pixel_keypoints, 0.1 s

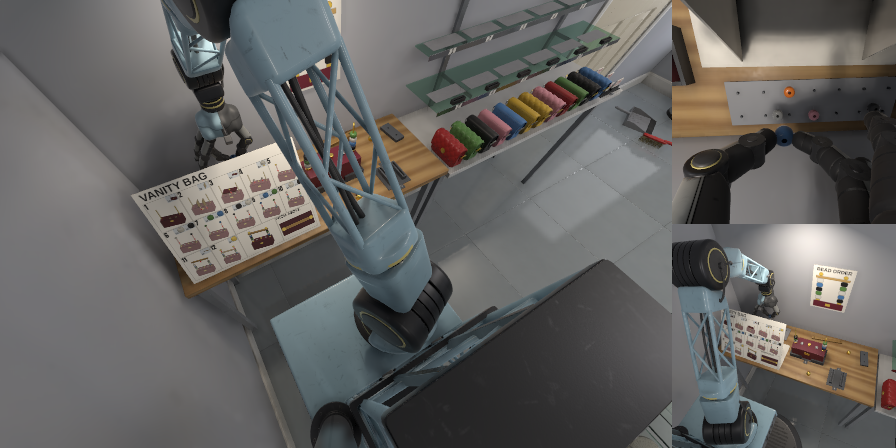R -321 -216 852, -5 49 87, -91 34 -25, 16, tips 0 -20 176, 30 98 176, 0 19 178, -30 99 175. Camera 799, 0 -51 -86

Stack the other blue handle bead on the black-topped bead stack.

R401333469416380472409382480t500515494i500500499m500479491r500498500
